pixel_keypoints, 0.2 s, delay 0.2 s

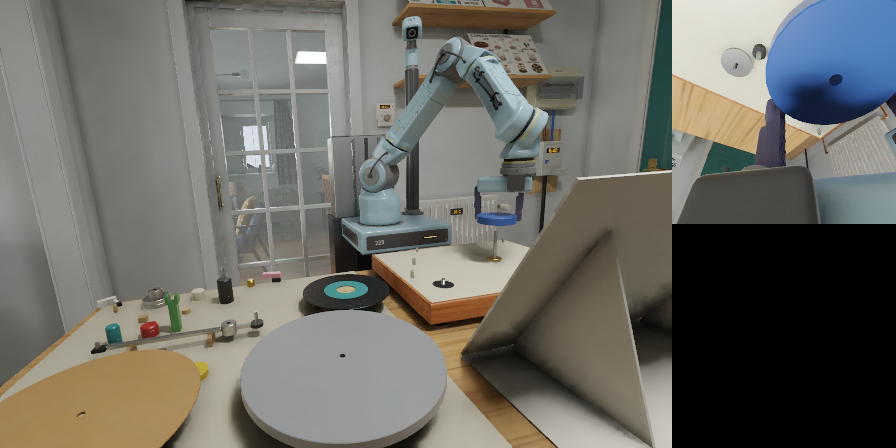R 402 -20 691, 6 98 19, -84 -5 53, 71. Base. Camera 287, -5 -98 -19

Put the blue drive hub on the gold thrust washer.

R679418504698500507655497501
